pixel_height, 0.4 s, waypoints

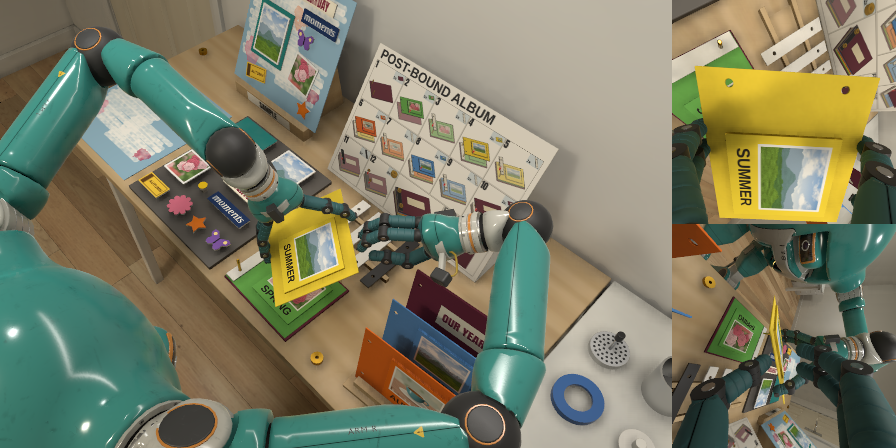R 61 739 531, -89 44 15, -44 -90 1, 26, tips 0 -22 145, 12 21 147, -12 21 146. L -43 807 607, 45 89 3, 88 -45 16, 126, tips 0 84 140, 12 -83 140, -12 -84 140. Base. Camera 963, 0 79 62, 100 -1 0

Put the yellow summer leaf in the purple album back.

R377235224484518471504t500499500i500502500m500502500 L294241127493475521500t500473509i500521508m500521508
